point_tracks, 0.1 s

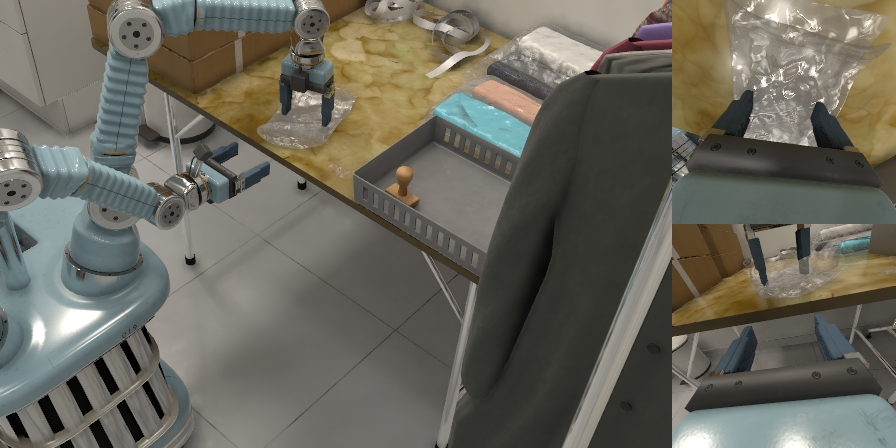R -176 -128 1628, 66 -43 62, 74 47 -47, 80. L -61 -230 1684, -4 73 68, 92 30 -26, 80. Camera 1738, 3 -73 -68
0: (201.3, 182.8, 1.554)
1: (230.0, 148.3, 1.651)
2: (264.7, 170.0, 1.604)
10: (306.6, 61.5, 1.602)
11: (327.7, 118.1, 1.671)
12: (283.6, 105.5, 1.697)

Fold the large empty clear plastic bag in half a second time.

0: (201.3, 182.7, 1.554)
1: (230.0, 148.2, 1.651)
2: (264.7, 169.9, 1.604)
10: (303.1, 63.8, 1.601)
11: (318.5, 125.2, 1.656)
12: (283.2, 105.2, 1.703)
